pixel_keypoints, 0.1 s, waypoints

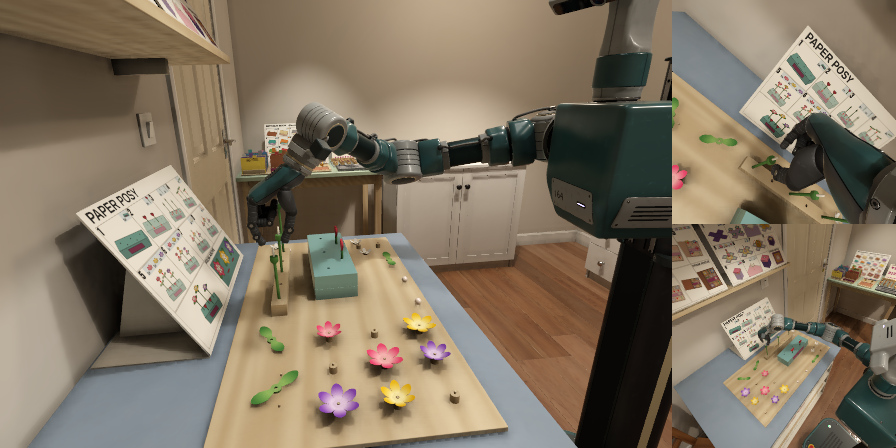R -118 27 683, 4 95 32, -98 9 -17, 15, tips 15 26 124, 15 68 125, 6 44 74, -10 40 66, -21 39 59. Base. Camera 404, -3 -95 -32

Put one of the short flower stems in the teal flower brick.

R429439507444529507426532507t500500500i500500500m500500499r500501499l500500500 B500500500
